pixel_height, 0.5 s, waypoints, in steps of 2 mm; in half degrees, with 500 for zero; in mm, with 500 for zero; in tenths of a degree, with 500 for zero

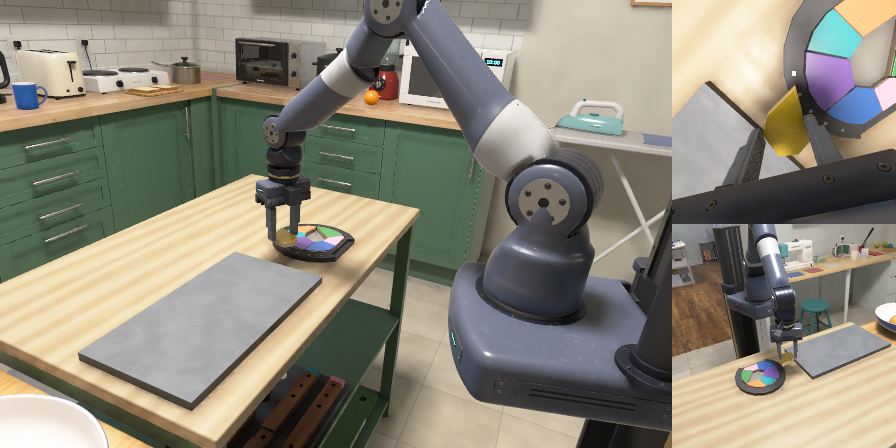R -92 436 952, 0 100 -1, 77 0 63, 46. Base. Camera 1306, 2 40 92, 100 -6 0

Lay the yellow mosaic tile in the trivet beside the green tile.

R310221429500520500491
